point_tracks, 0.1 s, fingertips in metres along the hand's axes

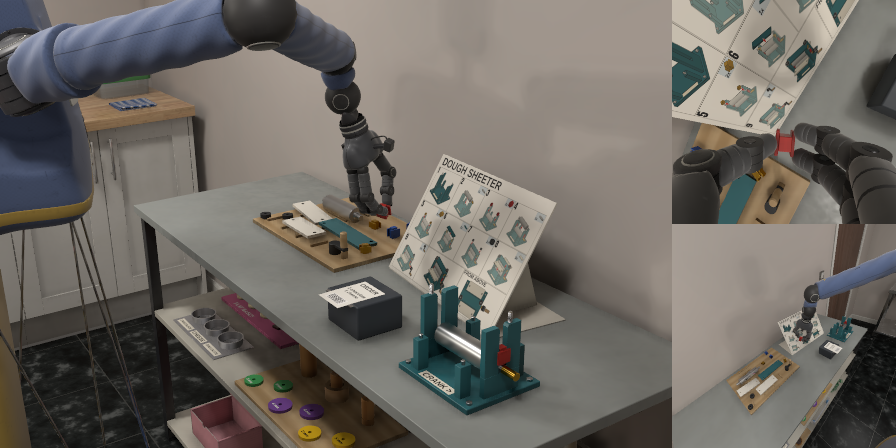R 103 -47 1932, 34 85 40, -57 52 -63, 17, tips 0 -19 175, 15 20 178, -15 20 178. Base. Camera 812, -3 -94 -34
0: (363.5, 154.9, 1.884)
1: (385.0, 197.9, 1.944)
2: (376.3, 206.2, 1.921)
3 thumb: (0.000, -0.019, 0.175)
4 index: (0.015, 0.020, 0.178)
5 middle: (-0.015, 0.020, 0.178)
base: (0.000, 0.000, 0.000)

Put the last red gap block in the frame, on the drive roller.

0: (364.9, 154.9, 1.853)
1: (386.0, 200.7, 1.904)
2: (379.6, 205.5, 1.893)
3 thumb: (0.000, -0.013, 0.173)
4 index: (0.015, 0.014, 0.176)
5 middle: (-0.015, 0.015, 0.176)
